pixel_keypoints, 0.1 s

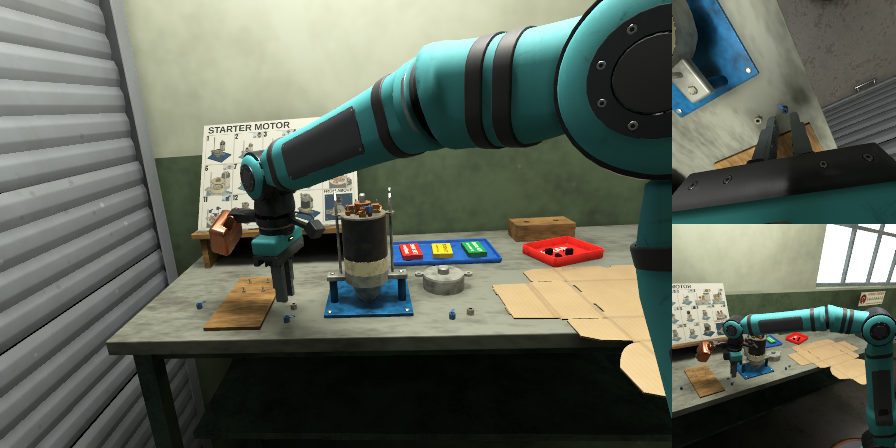R -95 128 750, 8 96 28, -32 29 -90, 18. Camera 385, -8 -96 -28

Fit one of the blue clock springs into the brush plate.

R438526510449609510443623508
